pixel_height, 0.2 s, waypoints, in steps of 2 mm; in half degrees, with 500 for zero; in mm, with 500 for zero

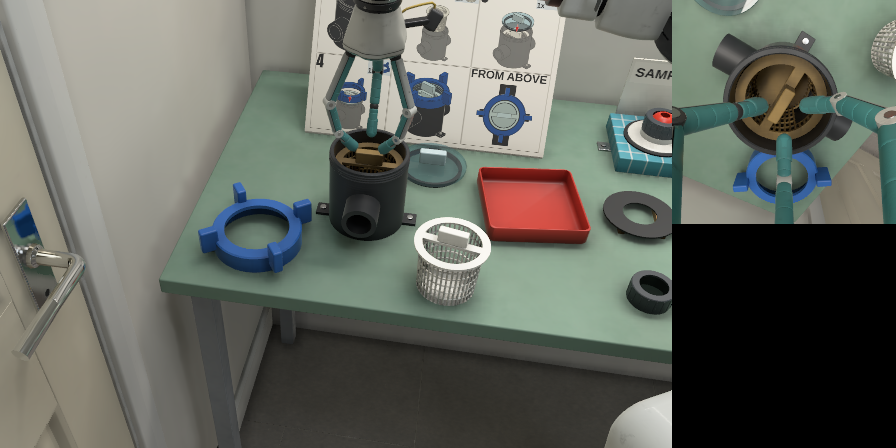R 56 571 815, 0 100 0, -17 0 -99, 34, tips 0 -23 199, 20 11 199, -20 12 200. Camera 1518, 1 67 74, 100 -1 0

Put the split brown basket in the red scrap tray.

R368154460500500500499t500500500i500500500m500500500
